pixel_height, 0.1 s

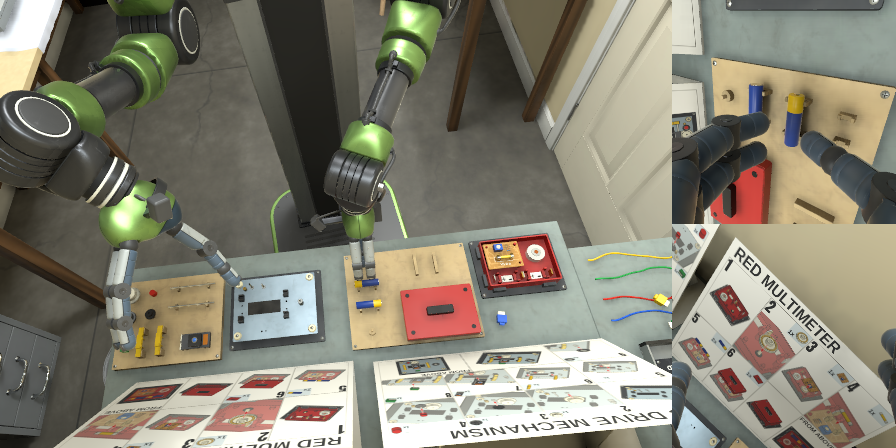R -233 488 165, 30 61 -74, -60 -48 -64, 126, tips 0 -75 146, 12 74 147, -12 74 147. L -21 783 327, 4 87 -50, -6 50 87, 22, tips 0 20 146, 12 -19 147, -12 -19 147. Base. Camera 845, -8 88 47, 100 10 0

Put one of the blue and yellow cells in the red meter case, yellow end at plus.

R180302357500500500500i500500500m500500500 L364272046500500500499t500500500i500500501m500500499 B500500500
